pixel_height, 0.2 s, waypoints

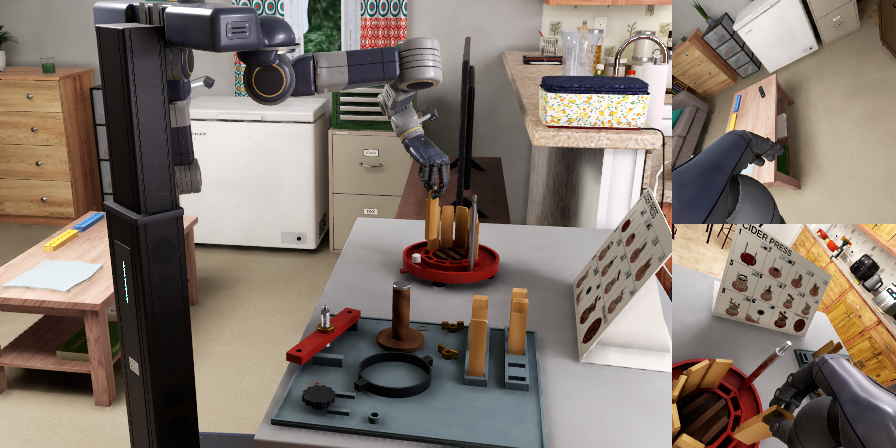R 231 498 1722, 3 100 -2, 64 -3 -76, 3, tips 15 38 124, 24 55 126, 6 56 125, -10 42 56, -22 42 51. L -444 460 2133, 6 100 -7, 20 -8 -98, 96, tips 15 12 123, 21 -106 124, 4 -106 125, -13 -107 122, -28 -104 102. Base. Camera 715, 0 32 95, 100 1 0

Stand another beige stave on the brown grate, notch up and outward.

R431193206501482499497t502516494i497491496m499492496r500500500l500500500 L183141255500500500500 B500500500
